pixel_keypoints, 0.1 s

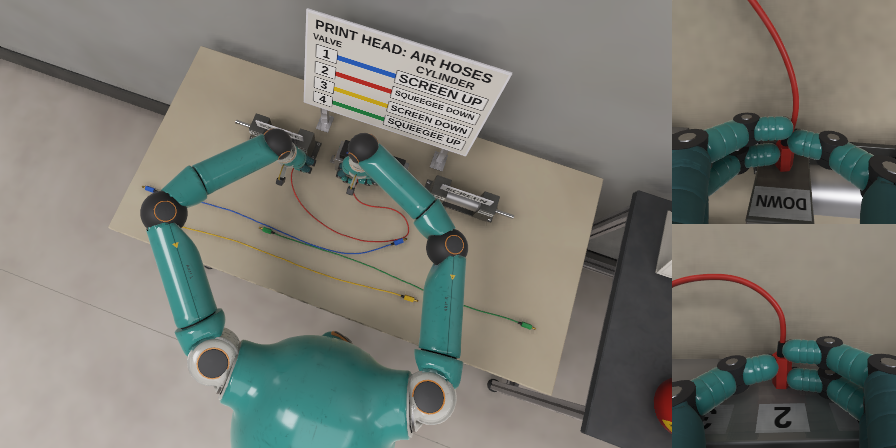R 59 -124 1269, -2 22 98, -96 -29 4, 4, tips 0 -13 130, 12 7 131, -12 9 131. L -110 -173 1283, 13 6 99, -93 -33 14, 1, tips 0 11 132, 12 -2 130, -12 -10 132. Base. Camera 1238, -1 -25 -97

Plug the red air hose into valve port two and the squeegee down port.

R524408502523430502518429501t500519486i500485490m500483490 L453390502460404501464406502t500479483i500513491m500520488 B500500500
